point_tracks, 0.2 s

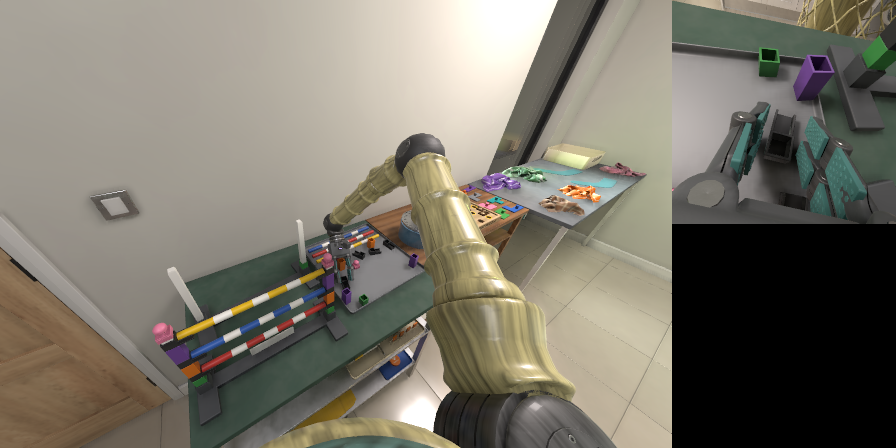R 34 218 917, 19 97 -16, -96 15 -23, 42. Base. Camera 744, 0 -82 -57
0: (337.5, 247.5, 0.936)
1: (350.4, 274.8, 0.924)
2: (335.9, 278.0, 0.910)
base: (0.000, 0.000, 0.000)

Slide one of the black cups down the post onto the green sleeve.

0: (337.6, 247.8, 0.936)
1: (350.4, 275.1, 0.925)
2: (336.0, 278.2, 0.911)
